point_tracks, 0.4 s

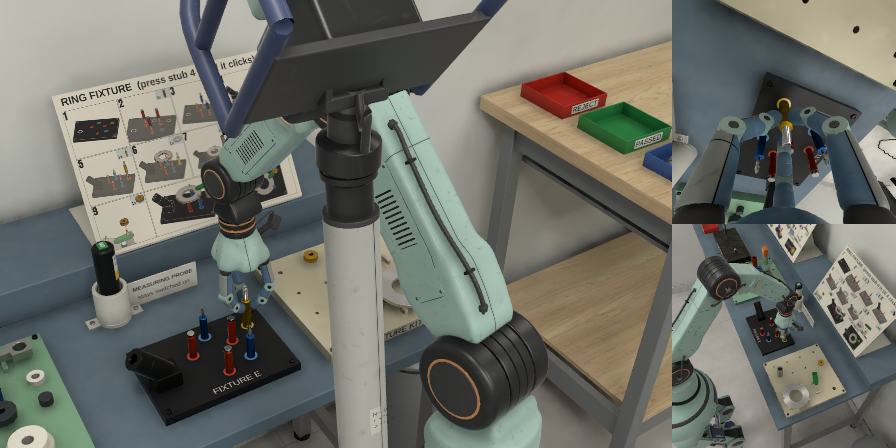R -155 132 1436, 2 83 56, 42 51 -76, 10, tips 0 -11 146, 12 7 146, -11 7 146. Base. Camera 978, 2 -82 -57
0: (238.5, 243.0, 1.368)
1: (241.4, 295.1, 1.447)
2: (247.2, 305.0, 1.425)
3: (0.000, -0.011, 0.146)
4: (0.012, 0.007, 0.146)
5: (-0.011, 0.007, 0.146)
base: (0.000, 0.000, 0.000)

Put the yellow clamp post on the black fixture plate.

0: (240.9, 243.1, 1.372)
1: (247.7, 297.5, 1.445)
2: (242.5, 304.2, 1.430)
3: (0.000, 0.002, 0.138)
4: (-0.009, -0.002, 0.133)
5: (0.008, -0.004, 0.134)
